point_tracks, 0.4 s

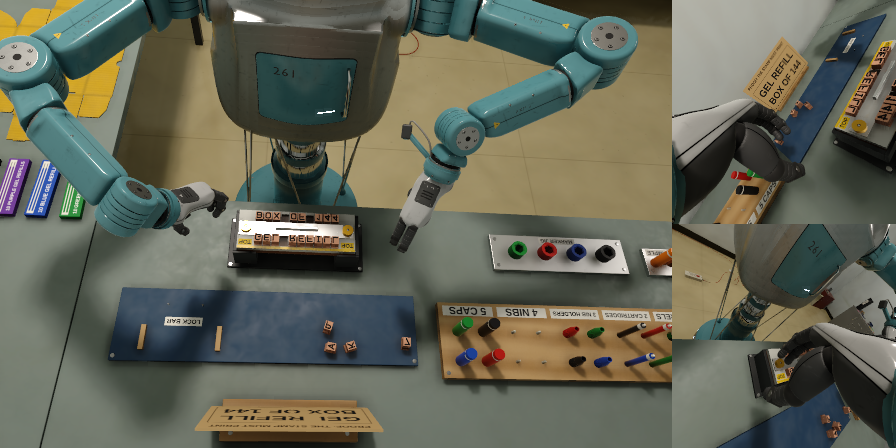R -261 -8 940, -9 45 89, 72 -59 37, 50, tips 15 15 124, 24 79 125, 7 79 125. L 135 9 963, -10 45 88, 39 -80 46, 50, tips 15 -14 125, 24 -79 125, 6 -79 125. Base. Camera 1017, 10 -45 -89
0: (187.2, 186.0, 0.833)
1: (182.8, 229.5, 0.927)
2: (213.0, 208.2, 0.953)
3: (0.015, 0.015, 0.124)
4: (0.024, 0.079, 0.125)
5: (0.007, 0.079, 0.125)
10: (419.5, 196.9, 0.857)
11: (409.7, 213.5, 0.979)
12: (398.1, 242.4, 0.947)
13: (0.015, -0.014, 0.125)
14: (0.024, -0.079, 0.125)
15: (0.006, -0.079, 0.125)
base: (0.000, 0.000, 0.000)

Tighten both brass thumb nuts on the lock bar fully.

0: (160.4, 186.6, 0.807)
1: (155.3, 226.0, 0.904)
2: (193.4, 215.3, 0.921)
3: (0.015, 0.014, 0.124)
5: (0.007, 0.080, 0.125)
10: (432.4, 198.9, 0.846)
11: (423.1, 216.6, 0.967)
12: (407.8, 244.1, 0.936)
15: (0.006, -0.080, 0.125)
